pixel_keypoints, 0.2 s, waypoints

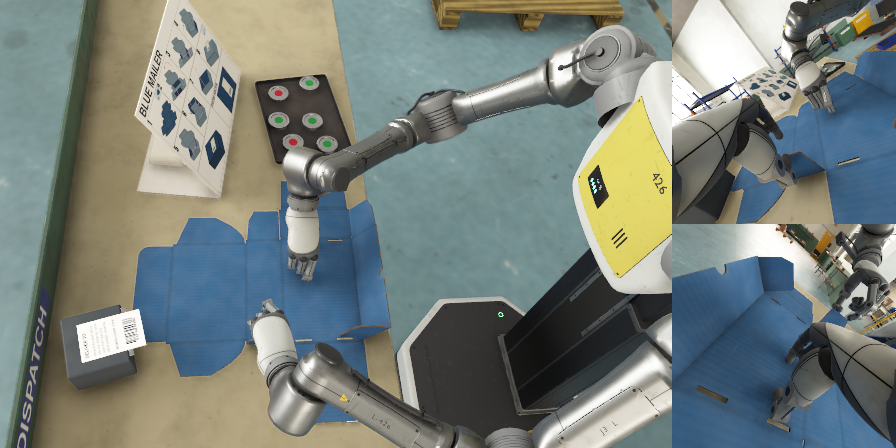R -68 86 1289, -12 54 83, 3 84 -54, 27, tips 15 21 122, 17 80 123, 7 47 80, -11 44 71. L -125 210 1116, -25 17 95, 27 96 -10, 15, tips 17 -33 117, 17 -81 123, 7 -47 81, -11 -43 72. Base. Camera 1141, 11 -53 -84

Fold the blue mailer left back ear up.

R472521513469547514468577511t500500502i496515504m500500500r500500500 L443644519436659518431628517t500502503i500500500m499500500r500500500 B500500499
